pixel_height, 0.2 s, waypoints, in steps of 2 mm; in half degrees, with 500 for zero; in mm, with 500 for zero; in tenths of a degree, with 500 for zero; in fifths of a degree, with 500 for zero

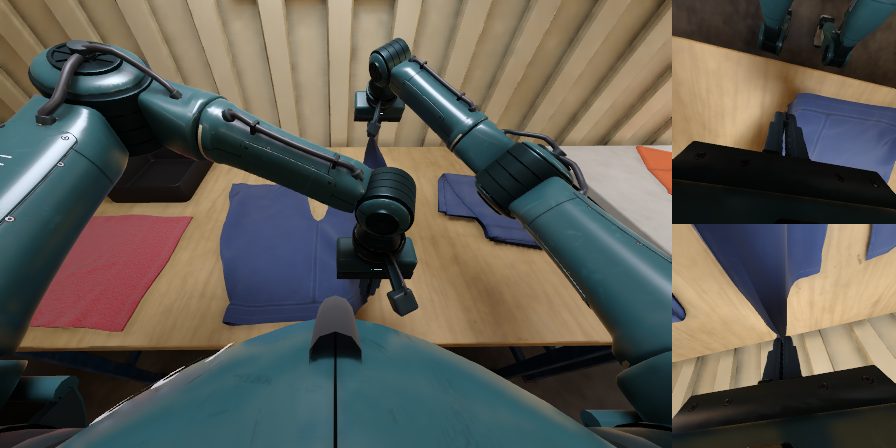R 98 289 602, 0 86 51, -100 -1 1, 1. L 56 379 185, 0 100 0, -100 0 1, 5. Base. Head 0 48. Camera 1289, 0 74 67, 100 0 0

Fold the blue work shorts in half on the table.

R370131500500500499499 L366287455500500499500 B500531500
